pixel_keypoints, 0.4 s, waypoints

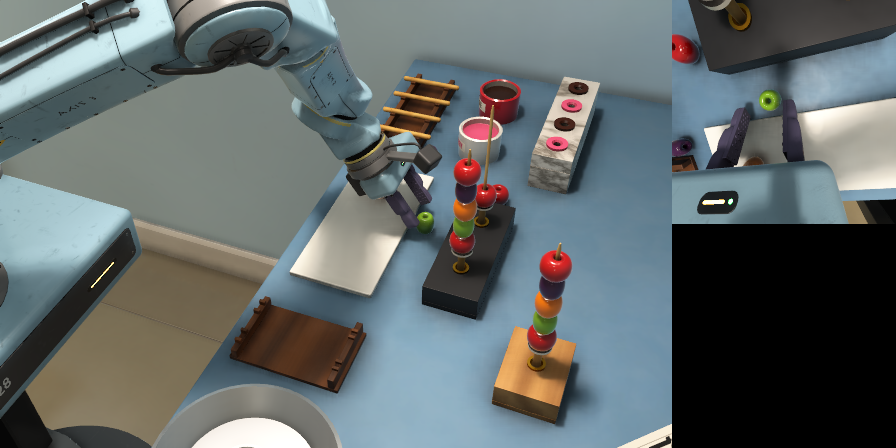R 101 -10 1043, 55 74 38, -41 64 -65, 40. Camera 740, -5 -73 -68

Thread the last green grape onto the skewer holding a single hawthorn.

R534400510588481509574524510
